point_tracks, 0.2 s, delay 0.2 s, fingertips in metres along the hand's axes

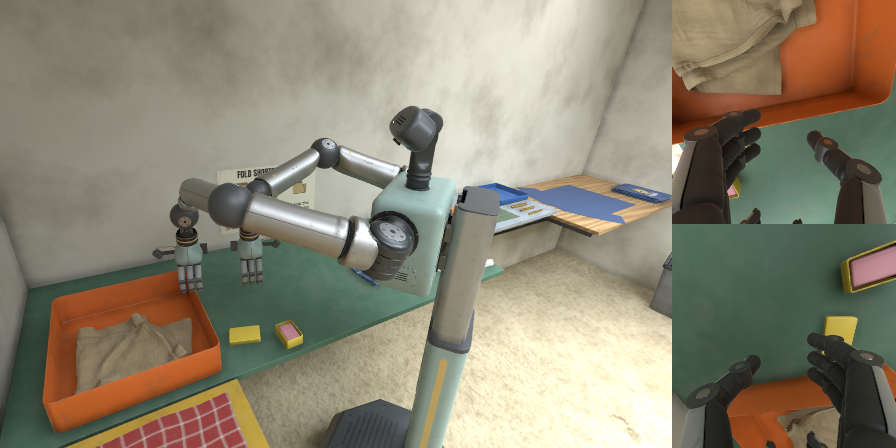R -285 165 1195, -11 86 50, 32 51 -80, 54, tips 0 -36 145, 23 35 147, 0 35 147, -23 35 147. L -454 178 1138, -10 86 49, -31 -50 81, 53, tips 0 36 145, 23 -35 147, 0 -35 147, -23 -35 147. Base. Camera 830, 7 -91 -42
0: (248.5, 242.6, 1.135)
1: (247.7, 266.0, 1.224)
2: (250.5, 279.7, 1.165)
3 thumb: (0.000, -0.036, 0.145)
4 index: (0.023, 0.035, 0.147)
5 middle: (0.000, 0.035, 0.147)
6 ring: (-0.023, 0.035, 0.147)
10: (187.4, 247.9, 1.079)
11: (191.3, 272.4, 1.167)
12: (190.9, 286.9, 1.108)
13 thumb: (0.000, 0.036, 0.145)
14 index: (0.023, -0.035, 0.147)
15 middle: (0.000, -0.035, 0.147)
16 ring: (-0.023, -0.035, 0.147)
base: (0.000, 0.000, 0.000)

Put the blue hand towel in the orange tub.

0: (248.7, 242.6, 1.134)
1: (247.8, 266.0, 1.224)
2: (250.6, 279.8, 1.164)
3 thumb: (0.000, -0.037, 0.145)
10: (187.5, 247.9, 1.078)
11: (191.3, 272.4, 1.167)
12: (191.0, 287.0, 1.108)
base: (-0.096, -0.078, -0.141)
